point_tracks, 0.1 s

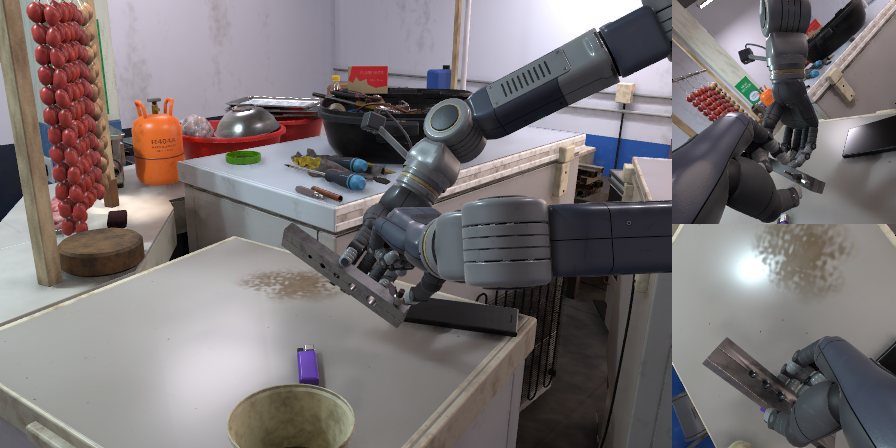R 11 57 785, -53 56 -63, -22 63 75, 26, tips 17 27 124, 20 68 126, 3 68 126, -13 67 122, -28 64 109. L 82 65 714, -20 66 73, 21 75 -62, 13, tips 15 -27 124, 15 -67 125, 7 -44 74, -10 -40 66, -22 -39 60. Camera 402, 0 -95 -32
0: (389.4, 215.2, 0.861)
1: (348.4, 257.2, 0.768)
2: (339.8, 278.2, 0.802)
3: (0.017, 0.027, 0.124)
4: (0.020, 0.068, 0.126)
5: (0.003, 0.068, 0.126)
6: (-0.013, 0.067, 0.122)
7: (-0.028, 0.064, 0.109)
10: (440.2, 209.3, 0.627)
11: (410.5, 291.7, 0.704)
12: (402.4, 268.5, 0.724)
13: (0.015, -0.027, 0.124)
14: (0.015, -0.067, 0.125)
15: (0.007, -0.044, 0.074)
16: (-0.010, -0.040, 0.066)
17: (-0.022, -0.039, 0.060)

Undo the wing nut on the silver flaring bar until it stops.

0: (390.0, 214.1, 0.861)
1: (347.5, 259.5, 0.773)
2: (341.7, 273.7, 0.796)
3: (0.019, 0.062, 0.109)
4: (0.020, 0.047, 0.118)
5: (0.004, 0.056, 0.121)
6: (-0.012, 0.062, 0.120)
7: (-0.027, 0.064, 0.109)
10: (437.5, 215.4, 0.634)
11: (406.6, 296.6, 0.710)
12: (401.9, 273.6, 0.731)
14: (0.015, -0.066, 0.125)
15: (0.007, -0.043, 0.074)
17: (-0.021, -0.039, 0.060)
